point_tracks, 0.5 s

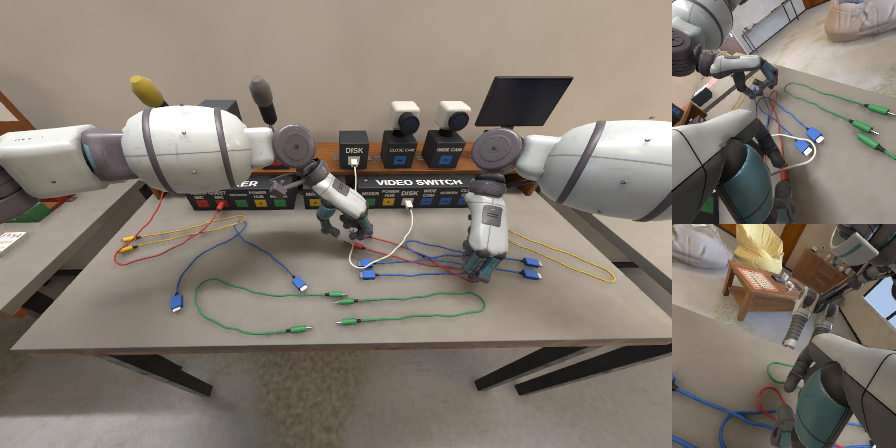R 311 97 526, 0 71 71, -29 68 -68, 9, tips 24 37 133, 26 80 136, 9 54 93. L 22 31 574, 0 70 71, -98 -14 14, 10, tips 24 -37 133, 26 -80 135, 9 -54 93. Base. Head 0 45. Camera 479, 0 -71 -71
0: (492.7, 229.4, 0.441)
1: (466.6, 259.6, 0.536)
2: (467.9, 269.6, 0.516)
3: (0.024, 0.037, 0.133)
4: (0.026, 0.080, 0.136)
5: (0.009, 0.054, 0.093)
10: (344.8, 198.7, 0.489)
11: (337.7, 234.4, 0.576)
12: (349.3, 236.1, 0.572)
13: (0.024, -0.037, 0.133)
14: (0.026, -0.080, 0.135)
15: (0.009, -0.054, 0.093)
base: (0.000, 0.000, 0.000)
head: (0.000, 0.785)

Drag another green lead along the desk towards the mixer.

0: (495.7, 239.1, 0.437)
1: (468.8, 267.7, 0.532)
2: (470.2, 278.2, 0.512)
4: (0.026, 0.080, 0.135)
10: (351.2, 204.5, 0.491)
11: (343.3, 239.2, 0.578)
12: (354.7, 240.9, 0.574)
14: (0.026, -0.081, 0.135)
